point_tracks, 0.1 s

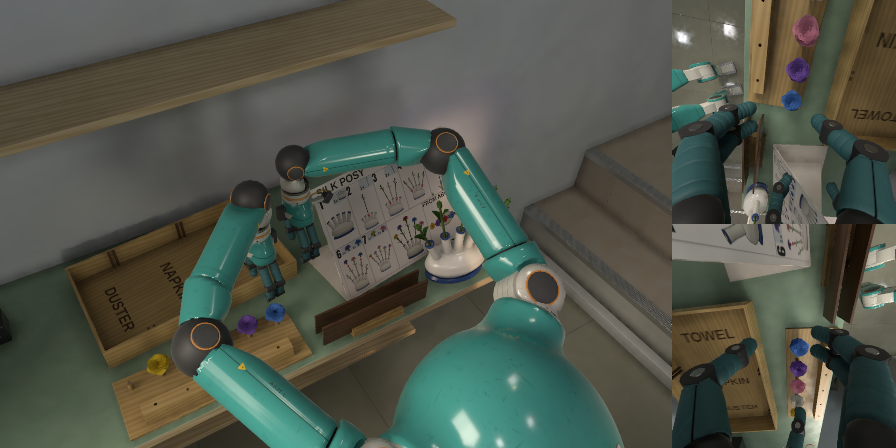R -81 47 1327, 1 72 70, 51 60 -62, 59, tips 0 -39 145, 12 37 146, -12 37 146. L -155 123 1246, 1 72 70, -59 -56 58, 60, tips 0 39 145, 12 -38 147, -12 -38 146. Base. Camera 1159, -1 -72 -70
0: (295.8, 204.7, 1.243)
1: (290.7, 233.3, 1.352)
2: (307.3, 255.2, 1.302)
3: (0.000, -0.039, 0.145)
4: (0.012, 0.037, 0.146)
5: (-0.012, 0.037, 0.146)
10: (256.1, 241.6, 1.162)
11: (252.3, 269.5, 1.269)
12: (271.7, 292.9, 1.223)
13: (0.000, 0.039, 0.145)
14: (0.012, -0.038, 0.147)
15: (-0.012, -0.038, 0.146)
base: (0.000, 0.000, 0.000)

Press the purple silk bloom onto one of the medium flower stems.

0: (292.9, 212.8, 1.249)
1: (288.6, 240.4, 1.358)
2: (304.0, 263.0, 1.307)
4: (0.012, 0.038, 0.146)
5: (-0.012, 0.038, 0.146)
10: (244.5, 258.9, 1.196)
11: (242.9, 284.0, 1.304)
12: (259.2, 308.6, 1.255)
14: (0.012, -0.039, 0.147)
